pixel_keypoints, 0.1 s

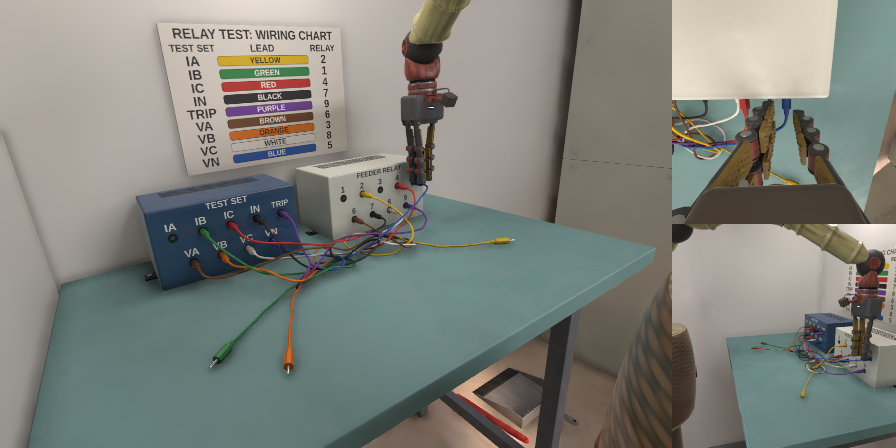R 207 -121 887, 8 95 31, 83 -23 50, 22. Base. Camera 309, -7 -94 -32

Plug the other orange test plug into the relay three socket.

R582335444573421437591414455
